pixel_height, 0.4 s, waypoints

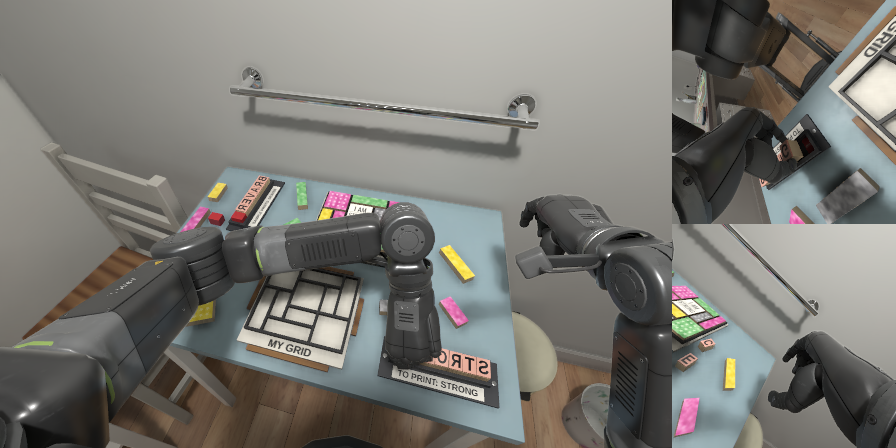R 294 399 311, 6 94 33, 8 -33 94, 34, tips 14 13 124, 15 80 125, 7 44 74, -10 40 66, -21 39 60. L 117 539 198, 35 93 7, 24 -16 96, 14, tips 15 -26 124, 15 -65 125, 7 -45 63, -10 -43 56, -22 -42 51. Base. Camera 589, -1 75 66, 100 2 0

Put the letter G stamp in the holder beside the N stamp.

R527240190499501499499i500500500m500500500r500500500l500500500 L412350040500500500486t501484496i502516495m500500500r500501500l501501501 B500500500
